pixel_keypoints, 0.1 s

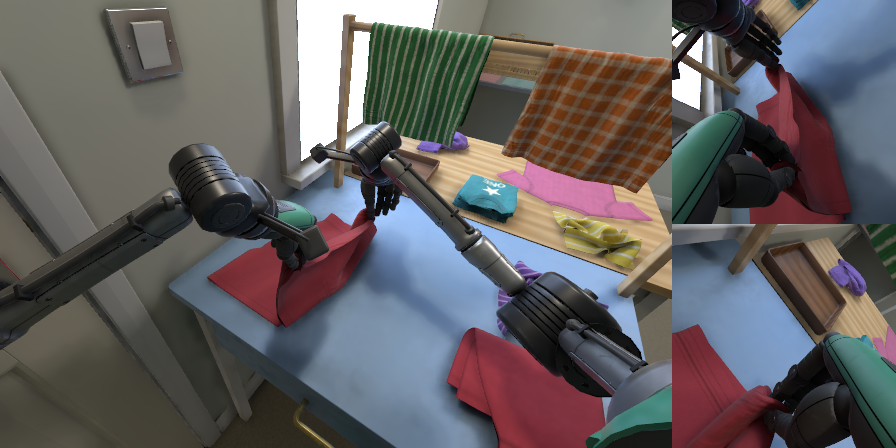R 83 -32 666, 4 78 62, 26 -61 75, 0, tips 16 29 123, 21 45 124, 4 43 123, -12 47 122, -28 49 109. L -68 62 464, -11 74 66, -51 53 -68, 0, tips 15 -50 122, 21 -64 125, 4 -61 127, -13 -55 122, -28 -57 109. Base. Head -20 32. Camera 1281, 5 -77 -64

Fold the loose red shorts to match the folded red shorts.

R535406510532482509533474509t504539482i497480489m501492495r500500500l500500500 L452477526t505468478i499522491m501516492l500500500 B500500500
